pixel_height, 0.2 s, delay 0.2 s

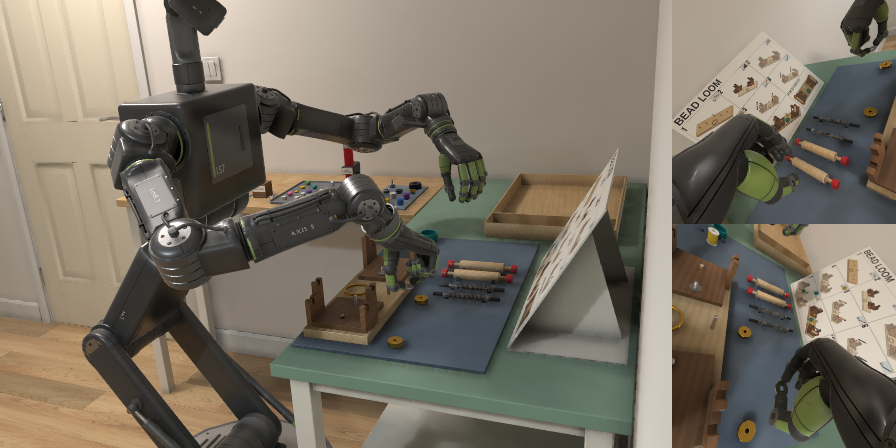R 90 506 1122, 0 100 -1, 81 0 59, 7, tips 18 29 107, 19 58 109, 7 44 68, -10 42 60, -22 40 55. L 231 436 1440, 0 99 -16, -49 14 86, 24, tips 15 -27 124, 21 -66 125, 4 -66 125, -13 -67 122, -27 -69 109. Base. Camera 608, -3 31 95, 100 9 0

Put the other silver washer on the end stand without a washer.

R367271111501500499493t500504498i501494497m500501498r500500498l500501498 L457195172500500500499t500501500i500500500m500499499r500501500l500500500 B500500500
